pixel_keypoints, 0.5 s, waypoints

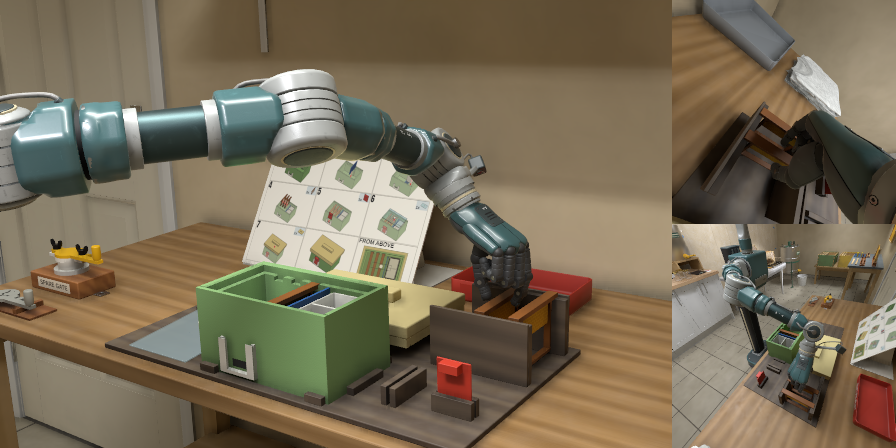R 241 103 1320, 4 97 25, 80 12 -59, 18, tips 15 24 124, 15 70 125, 6 43 74, -10 40 66, -22 39 60. Base. Camera 553, -4 -97 -25

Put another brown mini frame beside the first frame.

R663489501654604499671610503t500505500i500493500m500501501r500500500l501499500
